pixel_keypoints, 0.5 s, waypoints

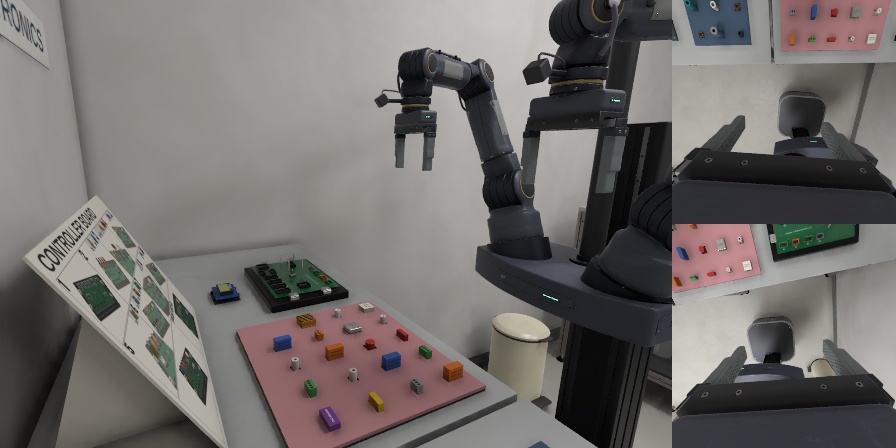R 186 -145 864, -1 98 21, -35 -20 91, 110. L 338 -66 531, -1 98 21, -35 -20 91, 110. Base. Camera 347, 1 -98 -21

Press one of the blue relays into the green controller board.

R577334497590413497560409498 L735309495687430496769442495 B598537499
